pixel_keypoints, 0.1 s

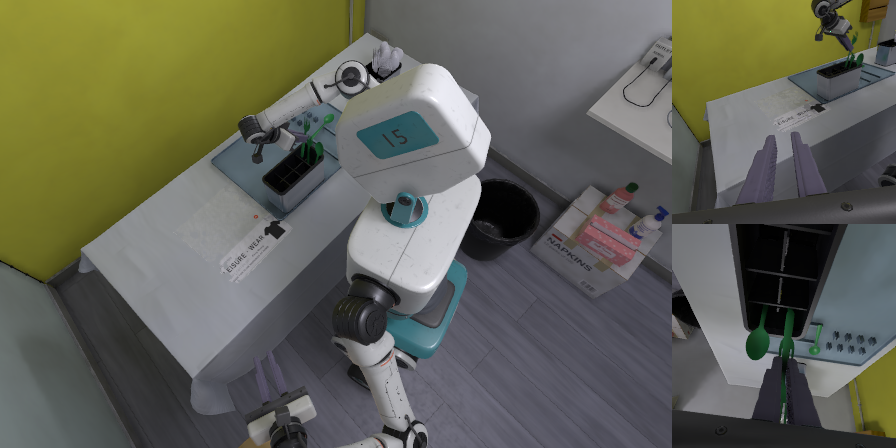R -112 -286 1320, 46 -11 88, -75 -58 31, 7. L -162 309 905, -38 -51 77, 91 -38 19, 20. Base. Camera 1990, -1 -47 -88

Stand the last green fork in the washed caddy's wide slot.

R446376526468382525464378523 L442770500
